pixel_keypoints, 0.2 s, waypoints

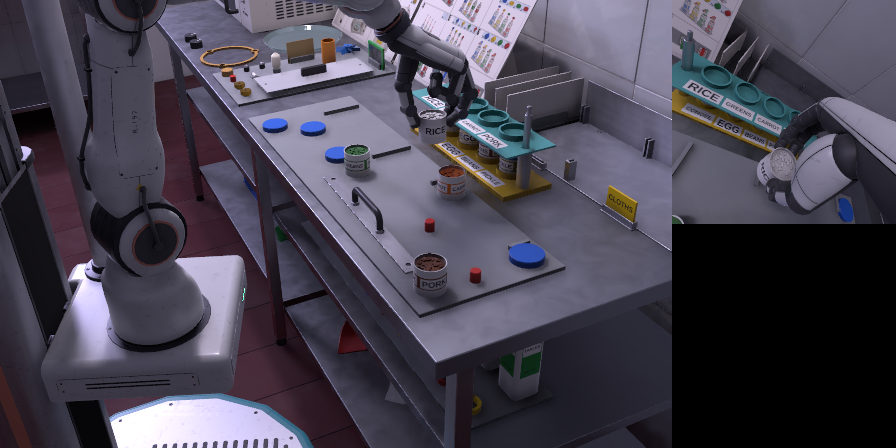R 179 -201 1397, 5 85 52, 97 -16 17, 44, tips 21 35 176, 34 101 178, 8 100 177, -14 61 80, -31 59 73. Camera 722, -5 -85 -53

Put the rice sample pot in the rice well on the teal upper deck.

R601225526587319526612313525t501515497i499491498m500493498r500501500l501500500
